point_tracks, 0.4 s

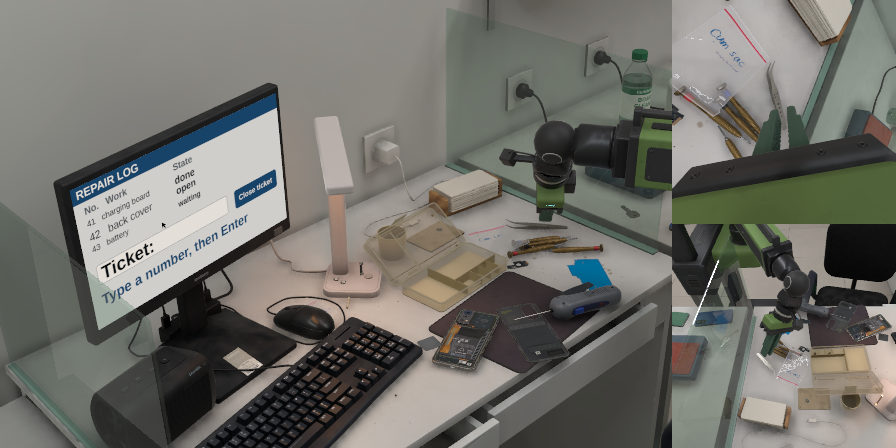R 404 -25 1953, 12 45 89, 9 -89 44, 12. Camera 1010, -5 -87 -49
0: (549.0, 179.7, 1.847)
1: (544.6, 217.3, 1.946)
2: (544.6, 202.4, 1.960)

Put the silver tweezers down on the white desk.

0: (550.4, 156.0, 1.821)
1: (545.9, 194.6, 1.921)
2: (545.9, 179.6, 1.935)
